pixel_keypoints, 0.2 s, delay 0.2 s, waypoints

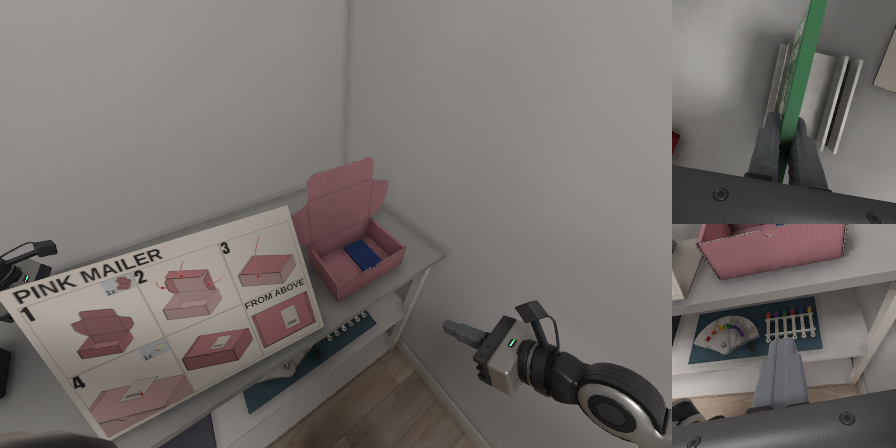R 229 207 446, -51 -1 86, 79 -41 46, 0. L -590 184 504, 21 62 75, 55 56 -62, 9. Base. Head 10 42. Camera 543, 0 -74 -67

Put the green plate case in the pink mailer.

R687701499 L163534435239584452240574443 B500500500 E499500
